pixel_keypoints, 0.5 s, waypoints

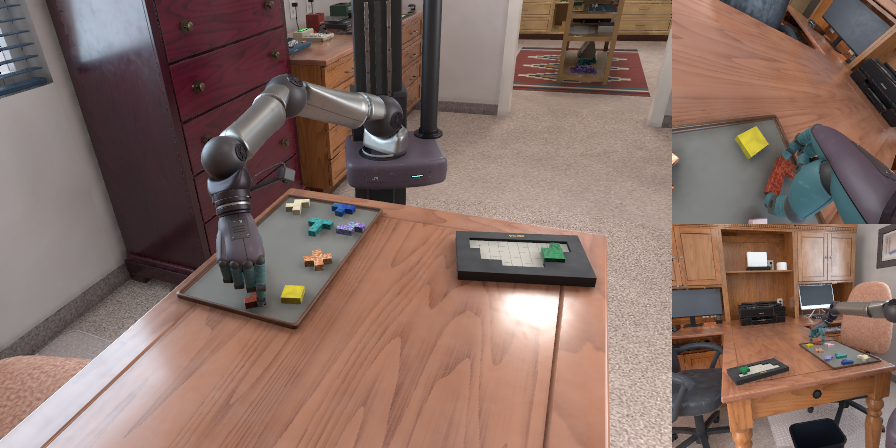R -137 115 872, 6 86 50, 26 47 -84, 32, tips 15 14 124, 15 77 125, 6 43 70, -10 40 62, -21 39 56. Camera 550, -6 -86 -50

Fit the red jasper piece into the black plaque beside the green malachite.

R421490490429571483433589498t501513498i501487498m500500494r500501495l500501496
